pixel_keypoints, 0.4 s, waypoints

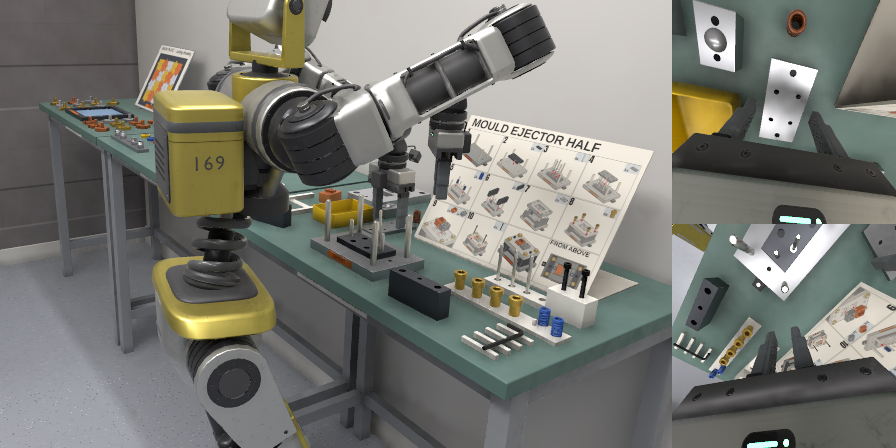R 197 -63 1243, -4 95 32, 0 -32 95, 21. L 121 -14 1505, -3 95 32, 56 28 -78, 74. Base. Camera 488, 4 -95 -32

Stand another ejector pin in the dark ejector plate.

R675417465666518466665507467 L555413500 B500500500
